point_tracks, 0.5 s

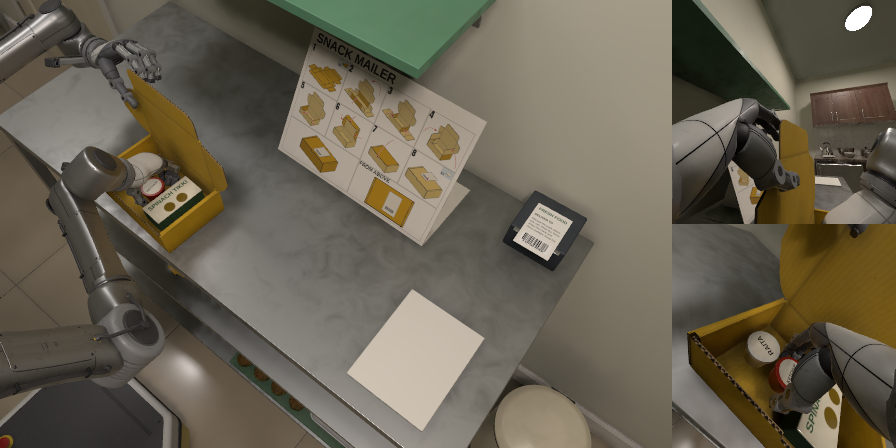R -410 -75 1229, 1 53 85, 46 -75 47, 57, tips 13 15 135, 25 89 135, 6 86 135, -11 87 131. L -400 -271 1101, 55 83 -11, -60 48 64, 62, tips 12 -12 134, 25 -90 136, 6 -90 136, -11 -90 131. Base. Camera 1872, 0 -53 -85
0: (136.4, 156.1, 1.127)
1: (142.4, 202.4, 1.211)
2: (163.6, 177.6, 1.247)
3: (0.013, 0.015, 0.135)
4: (0.025, 0.089, 0.135)
5: (0.006, 0.086, 0.135)
6: (-0.011, 0.087, 0.131)
10: (107.0, 41.5, 1.114)
11: (129.6, 101.2, 1.127)
12: (144.4, 75.2, 1.075)
13: (0.012, -0.012, 0.134)
14: (0.025, -0.090, 0.136)
15: (0.006, -0.090, 0.136)
16: (-0.011, -0.090, 0.131)
base: (0.000, 0.000, 0.000)

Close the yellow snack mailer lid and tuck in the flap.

0: (137.4, 158.5, 1.133)
1: (143.8, 203.8, 1.217)
2: (163.9, 180.4, 1.251)
3: (0.014, 0.019, 0.134)
4: (0.025, 0.086, 0.135)
5: (0.006, 0.089, 0.135)
10: (86.6, 54.9, 1.098)
11: (133.2, 104.2, 1.139)
12: (130.8, 84.0, 1.064)
13: (0.012, -0.011, 0.133)
14: (0.025, -0.090, 0.135)
15: (0.006, -0.090, 0.135)
